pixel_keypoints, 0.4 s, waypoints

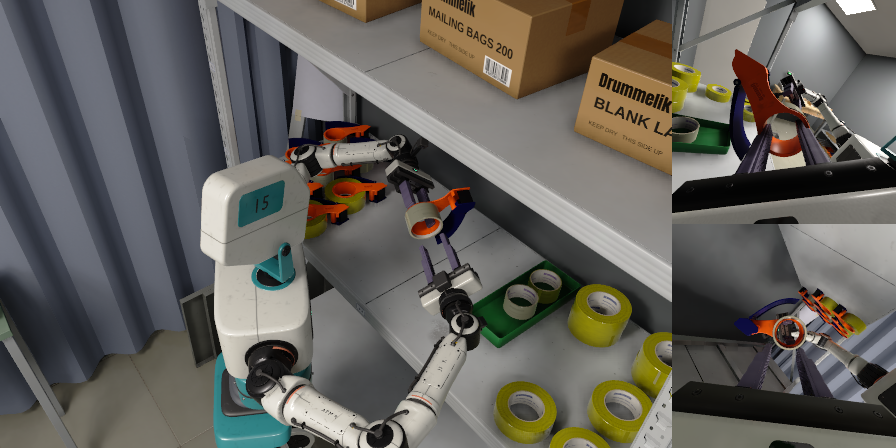R 231 51 1477, -12 -65 75, -80 51 32, 46. L 217 -13 1580, 15 76 -63, -79 -30 -54, 44. Base. Camera 1301, -3 -75 -66

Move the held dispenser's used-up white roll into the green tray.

R610586500609520500585541500 L579457478577494468601510469 B500500500
